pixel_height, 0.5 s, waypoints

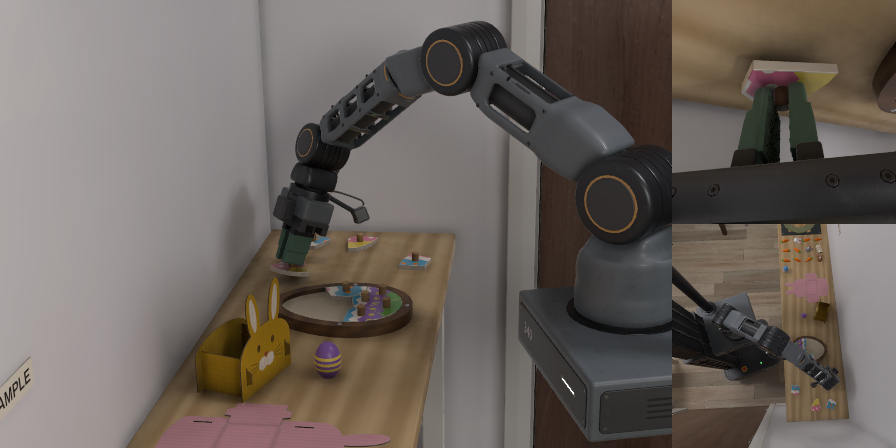R -96 645 1755, -32 93 -17, 48 0 -88, 11. Base. Camera 690, -1 32 95, 100 3 0

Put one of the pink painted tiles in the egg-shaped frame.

R294243079500582500489 B500500500
